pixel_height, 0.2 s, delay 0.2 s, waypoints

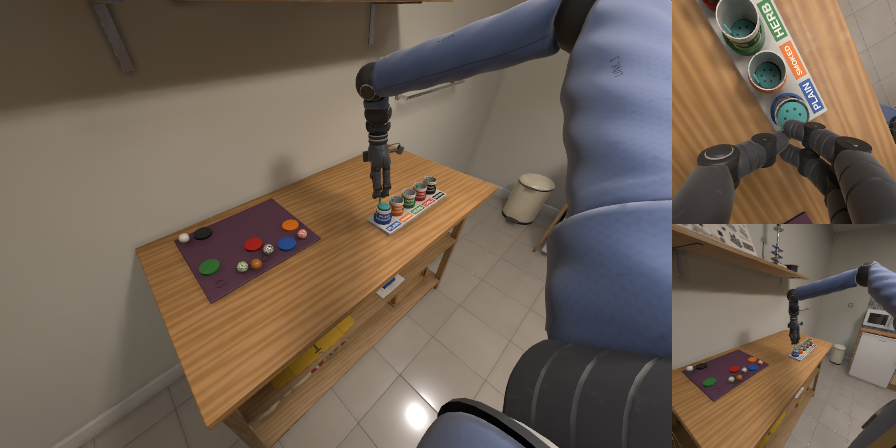R 148 499 764, 10 99 -9, 15 -10 -98, 0, tips 0 -6 176, 15 8 178, -15 6 177. Base. Head -24 40. Camera 626, 0 64 76, 100 0 0

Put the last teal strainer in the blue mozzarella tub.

R377199096500501500500t500508496i500492496m500496498 B500501500
